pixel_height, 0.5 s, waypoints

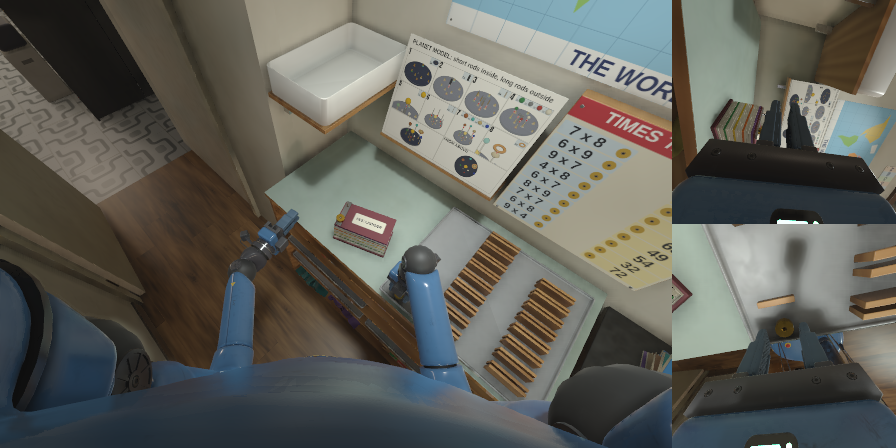R 192 813 262, 0 100 0, 70 0 -71, 42. L -133 717 471, 56 0 83, -1 -100 0, 13. Base. Camera 858, 0 85 52, 100 0 0

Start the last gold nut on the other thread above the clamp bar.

R398293021500499500500 L292215140500500500500 B500500500
